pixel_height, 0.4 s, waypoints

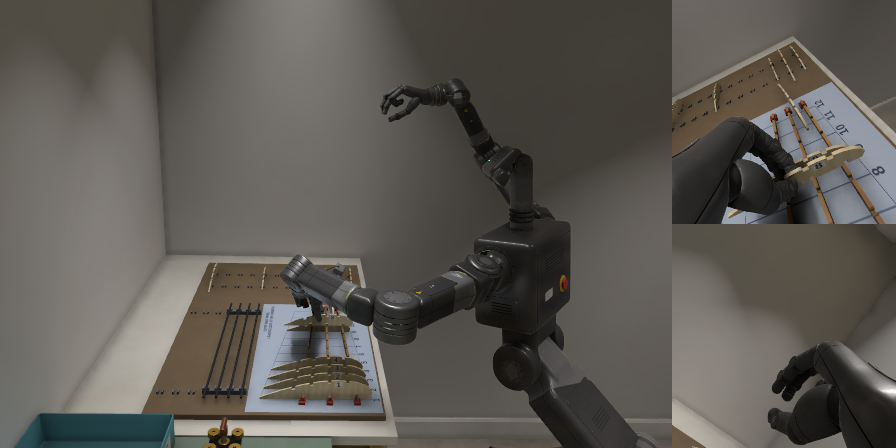R 167 222 1785, -70 71 -12, -70 -71 -12, 14, tips 15 32 125, 23 62 125, 7 61 125, -10 40 66, -22 40 59. L -22 740 1471, 24 97 9, 9 7 -99, 0, tips 15 -39 124, 23 -53 125, 6 -53 125, -10 -42 56, -22 -42 51. Base. Camera 820, 1 31 95, 100 -4 0

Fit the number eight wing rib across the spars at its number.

R388113597500500500501t500500499i500500500m500501500r500500499l500500500 L318321066499504500500t502483493i498510496m499507496r500501501l500500500 B500500500
